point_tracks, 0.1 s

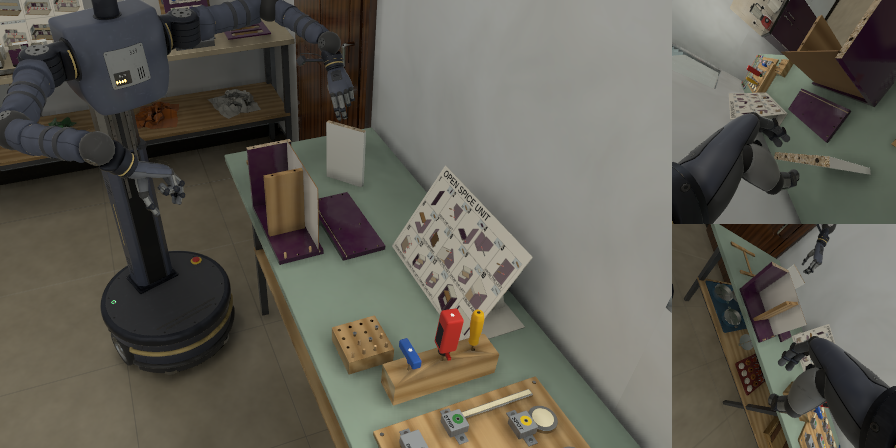R -411 -47 1474, 26 87 42, 63 -48 60, 45, tips 15 17 125, 24 77 126, 6 77 125, -10 40 66, -21 39 60. L 15 -365 1988, 22 79 58, -9 -57 82, 45, tips 15 -17 124, 24 -77 126, 6 -77 125, -10 -40 66, -21 -39 59. Base. Camera 2086, 1 -78 -63
0: (145.6, 158.4, 1.424)
1: (154.1, 210.0, 1.455)
2: (175.6, 197.5, 1.494)
3: (0.015, 0.017, 0.125)
4: (0.024, 0.077, 0.126)
5: (0.006, 0.077, 0.125)
6: (-0.010, 0.040, 0.066)
7: (-0.021, 0.039, 0.060)
10: (331.7, 77.1, 1.919)
11: (338.8, 107.0, 2.015)
12: (340.7, 115.4, 1.962)
13: (0.015, -0.017, 0.124)
14: (0.024, -0.077, 0.126)
15: (0.006, -0.077, 0.125)
16: (-0.010, -0.040, 0.066)
17: (-0.021, -0.039, 0.059)
base: (0.000, 0.000, 0.000)

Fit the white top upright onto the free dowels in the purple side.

4: (0.024, 0.077, 0.125)
5: (0.006, 0.076, 0.126)
7: (-0.021, 0.039, 0.059)
10: (329.7, 77.0, 1.924)
11: (339.4, 107.0, 2.017)
12: (337.9, 115.6, 1.964)
13: (0.015, -0.017, 0.125)
15: (0.006, -0.078, 0.125)
16: (-0.010, -0.040, 0.065)
17: (-0.021, -0.039, 0.060)
